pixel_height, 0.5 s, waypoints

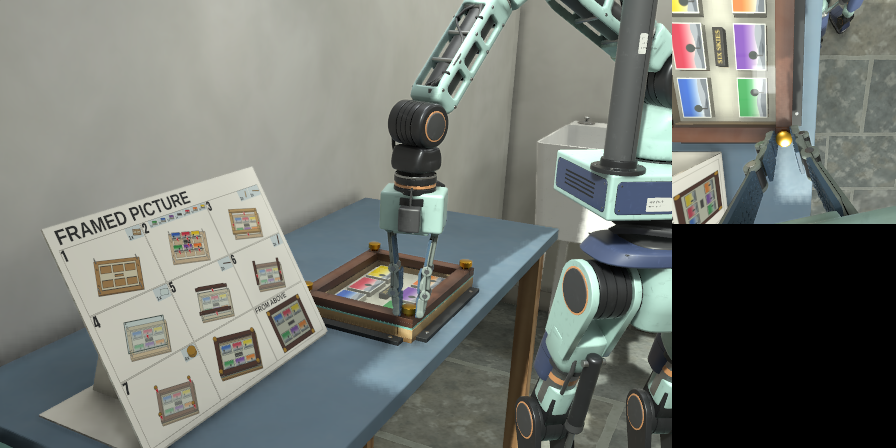R 125 452 1078, 0 100 -1, 97 -1 -25, 22. Base. Camera 516, 1 29 96, 100 -2 0

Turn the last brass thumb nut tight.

R408301065500502500489 B500500500
